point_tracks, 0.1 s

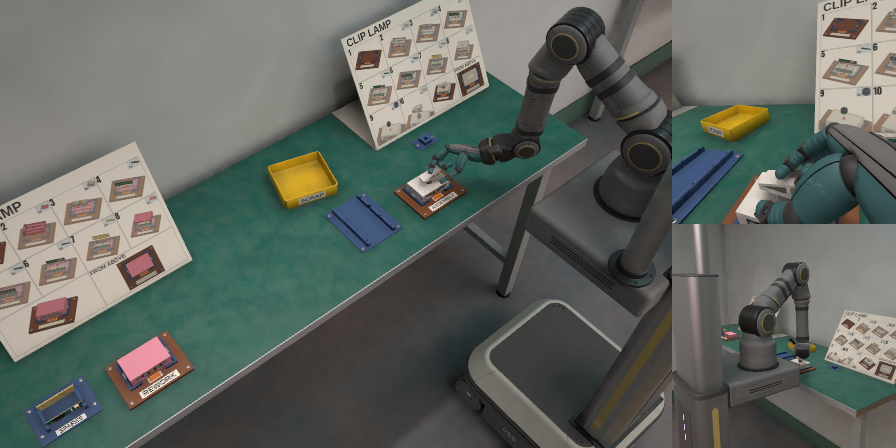R 244 -118 1634, -65 75 14, -62 -62 47, 14, tips 13 20 104, 13 58 105, 5 37 62. Base. Camera 1252, -1 -64 -77
0: (470.1, 135.4, 1.617)
1: (441.4, 178.0, 1.626)
2: (431.5, 169.5, 1.642)
3: (0.013, 0.020, 0.104)
4: (0.013, 0.058, 0.105)
5: (0.005, 0.037, 0.062)
base: (0.000, 0.000, 0.000)

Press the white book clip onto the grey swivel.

0: (470.1, 138.0, 1.623)
1: (441.6, 180.6, 1.631)
2: (431.5, 172.0, 1.648)
3: (0.013, 0.021, 0.104)
